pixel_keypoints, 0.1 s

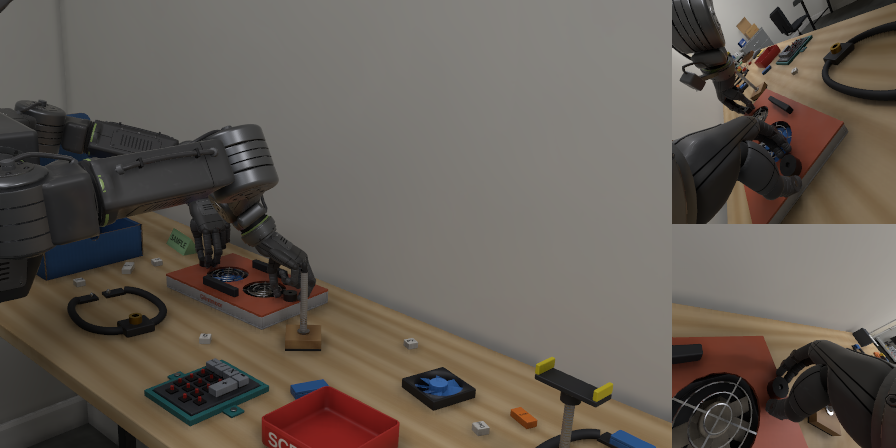R -84 124 1499, -3 95 31, 99 6 -11, 30, tips 12 18 105, 20 61 105, 5 60 105, -9 34 55, -18 33 50. L -258 69 1648, -2 95 31, -56 -27 78, 31, tips 12 -18 104, 20 -61 105, 5 -61 105, -8 -34 56, -18 -33 50. Base. Camera 629, 3 -95 -31

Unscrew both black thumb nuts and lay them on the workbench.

R454506501443600501465602502t500506500i500495500m500495500r500500500l500500500 L368465500364545499374556503t501495500i500504500m500504500r500500499l499500499 B500500500
